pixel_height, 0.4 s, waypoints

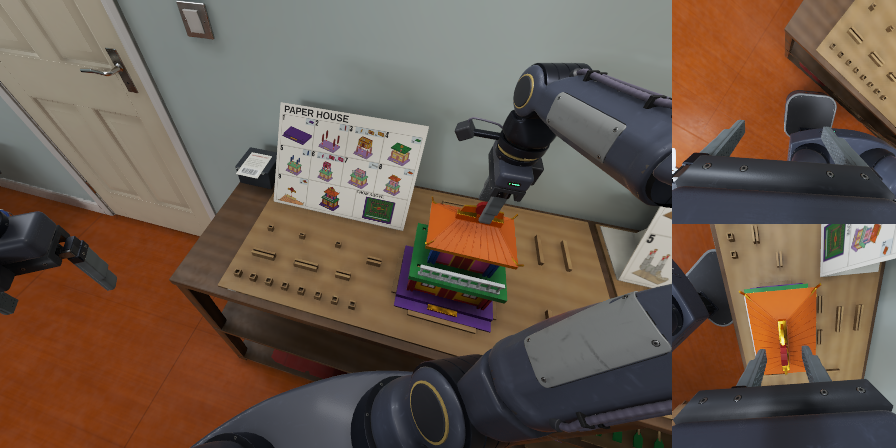R 286 424 388, 0 100 0, 28 0 96, 50. L -367 366 182, 0 100 0, 96 0 29, 110. Base. Camera 728, 0 78 63, 100 0 0

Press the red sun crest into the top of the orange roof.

R508195372 L056291362500500500500 B500500500
